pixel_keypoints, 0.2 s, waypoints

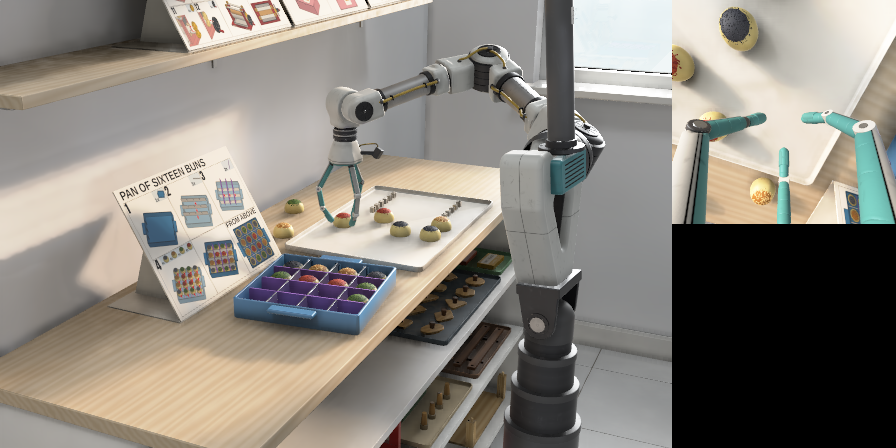R 24 -15 2350, 1 95 32, -57 26 -78, 56, tips 0 -35 200, 30 17 199, -30 17 199. Base. Camera 821, 0 -95 -33

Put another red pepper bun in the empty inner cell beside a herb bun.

R507410529516471529498484528t500500500i500500500m500500500 B500500500
